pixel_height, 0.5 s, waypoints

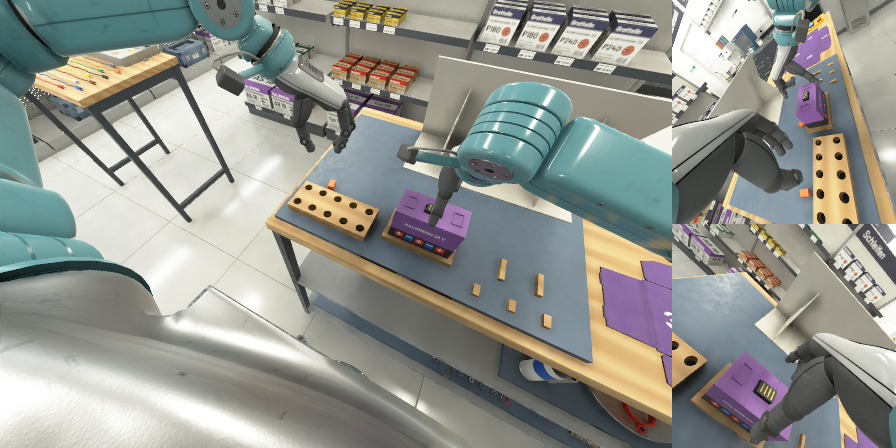R 196 330 289, -1 100 -1, 48 1 88, 70, tips 15 -12 123, 16 102 125, 6 44 80. L -22 269 362, 0 100 0, -99 0 -12, 32, tips 15 -23 124, 24 -71 126, 7 -71 126. Base. Camera 478, 0 82 57, 100 0 0

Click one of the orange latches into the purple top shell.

R445193151500495501484t500512501i499489500m500499494 L323143209500500500501t500501500i500499500m500500500 B500500500
